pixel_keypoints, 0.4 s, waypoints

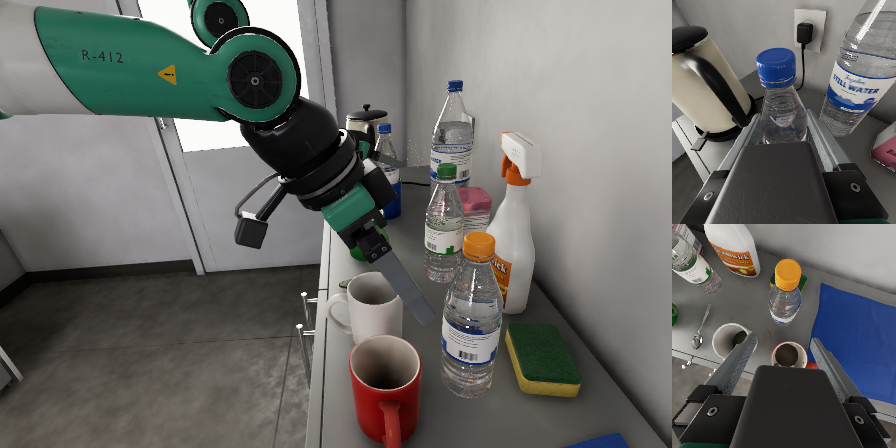R 72 62 372, 54 70 47, 21 43 -88, 80. L 122 -152 862, 69 9 72, 67 28 -68, 63. Base. Camera 414, -10 -88 -46

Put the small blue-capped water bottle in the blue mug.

R507463501 L517394505559415514539408497 B500500500
